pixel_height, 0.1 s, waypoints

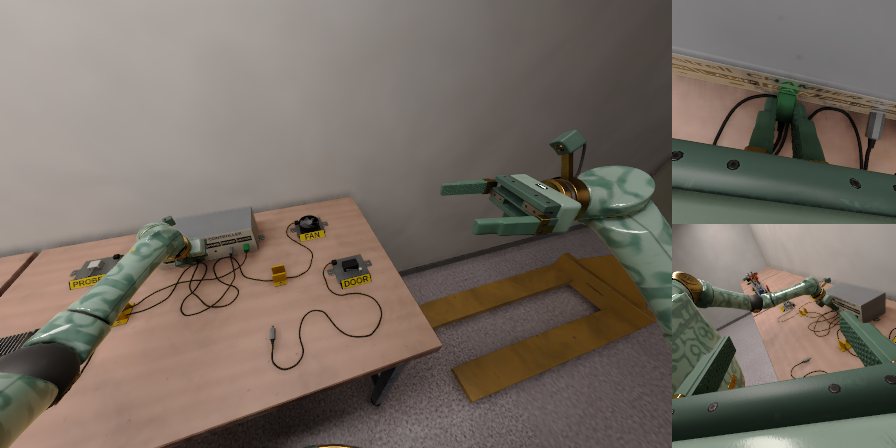R 199 211 282, -100 8 1, 2 15 99, 110. L -451 567 473, -15 87 47, 96 1 28, 17. Base. Camera 615, 0 66 75, 100 0 0

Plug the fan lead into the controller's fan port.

R463204404 L197257047501500500483 B500500500
